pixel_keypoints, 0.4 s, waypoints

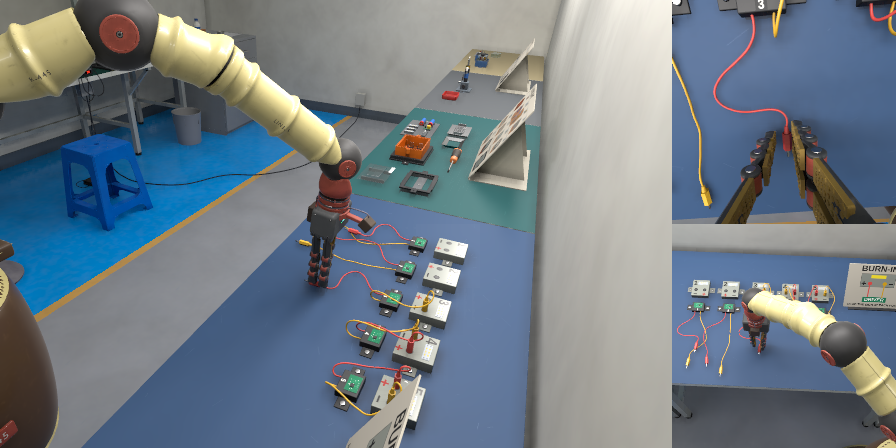R -31 109 1012, -14 83 53, -41 44 -80, 20. Base. Camera 639, 5 -86 -50

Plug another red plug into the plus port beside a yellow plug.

R492515506488574504481589504 B500500500
